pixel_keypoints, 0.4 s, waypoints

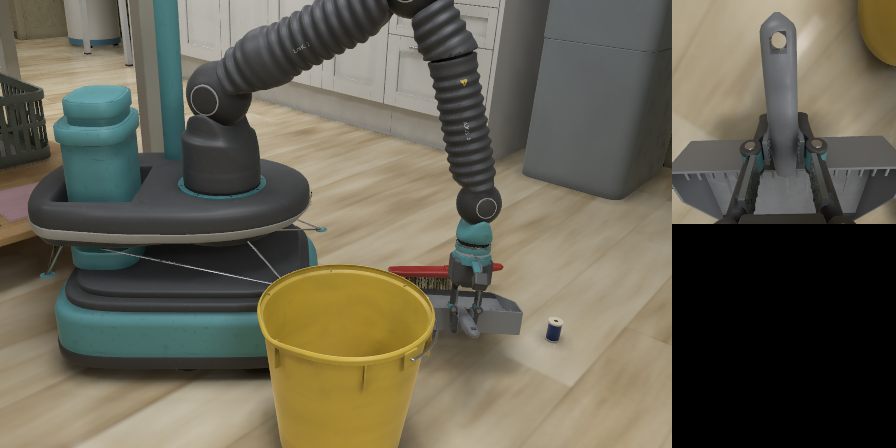R 237 186 1191, -7 96 28, -100 -6 -3, 20. Camera 798, 4 -91 -42

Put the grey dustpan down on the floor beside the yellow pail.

R628620530627703535616703534
